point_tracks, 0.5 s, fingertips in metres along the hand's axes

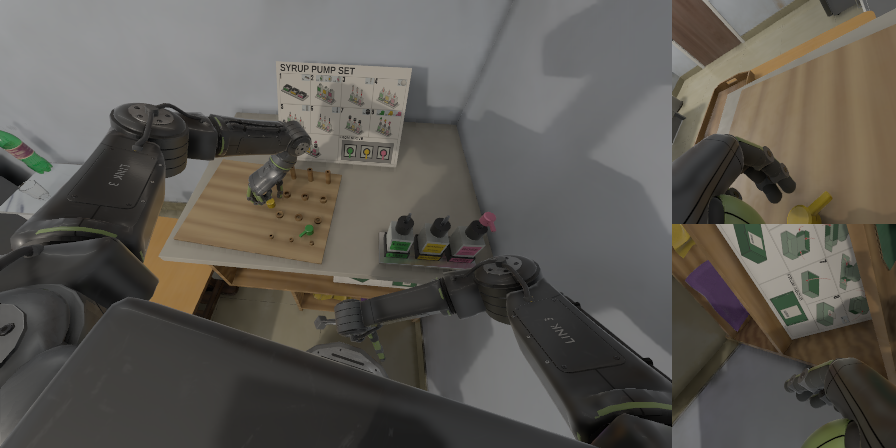R 135 311 682, 44 83 35, 29 -50 82, 96, tips 15 -12 123, 21 106 124, 4 106 125, -13 107 122, -28 104 102. L -202 -81 748, 1 55 83, 95 -27 17, 42, tips 15 -18 125, 23 -75 125, 6 -75 125, -10 -40 66, -21 -39 60. Base. Head 16 56. Camera 1427, 0 -55 -83
0: (366.6, 304.6, 0.640)
1: (380.9, 355.1, 0.635)
2: (386.2, 318.3, 0.729)
3 thumb: (0.015, -0.012, 0.123)
4 index: (0.021, 0.106, 0.124)
5 middle: (0.004, 0.106, 0.125)
6 ring: (-0.013, 0.107, 0.122)
7 little: (-0.028, 0.104, 0.102)
10: (257.6, 166.8, 0.648)
11: (278.5, 193.6, 0.753)
12: (258.2, 198.7, 0.743)
13 thumb: (0.015, -0.018, 0.125)
14 index: (0.023, -0.075, 0.125)
15 middle: (0.006, -0.075, 0.125)
16 ring: (-0.010, -0.040, 0.066)
17 little: (-0.021, -0.039, 0.060)
base: (0.000, 0.000, 0.000)
head: (0.279, 0.984)

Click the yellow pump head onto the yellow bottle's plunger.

10: (258.9, 172.4, 0.664)
11: (275.9, 198.8, 0.768)
12: (262.5, 202.2, 0.761)
13 thumb: (0.015, -0.029, 0.125)
14 index: (0.023, -0.065, 0.125)
15 middle: (0.006, -0.065, 0.125)
head: (0.281, 0.983)
